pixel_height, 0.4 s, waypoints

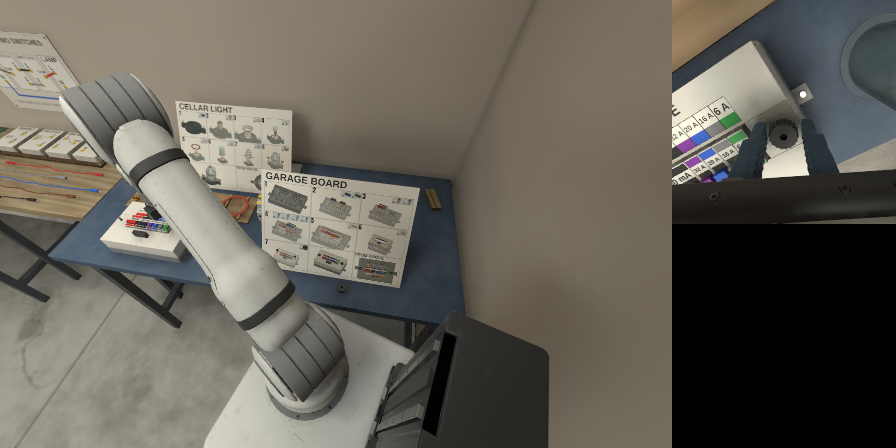R -482 673 529, 0 100 0, 81 0 -59, 32. Base. Head -64 51. Camera 760, 0 78 62, 100 0 0

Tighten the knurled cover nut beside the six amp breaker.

R178225086499390500500 B500500500 E500500
